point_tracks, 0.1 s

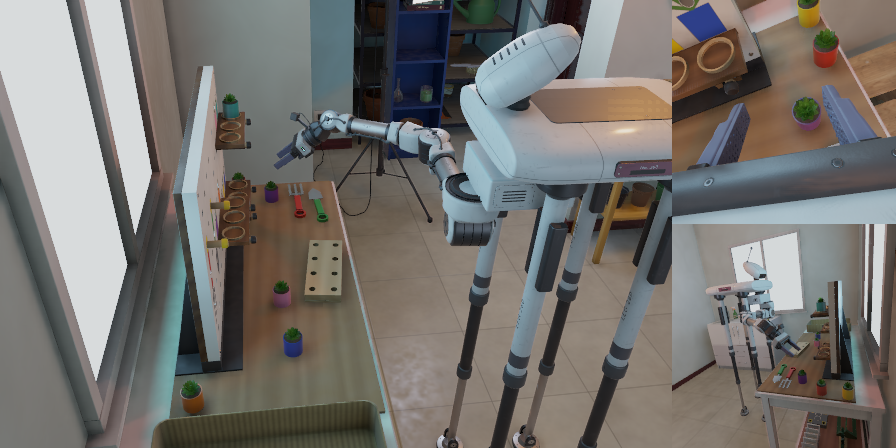R -186 -213 2026, -79 51 35, 3 -53 85, 72. Base. Camera 1116, 0 -83 -55
0: (306.7, 138.5, 1.985)
1: (277.1, 164.9, 1.987)
2: (280.2, 152.7, 2.065)
base: (0.000, 0.000, 0.000)

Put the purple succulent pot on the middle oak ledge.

0: (306.6, 150.5, 2.010)
1: (278.6, 177.5, 2.022)
2: (283.2, 164.7, 2.099)
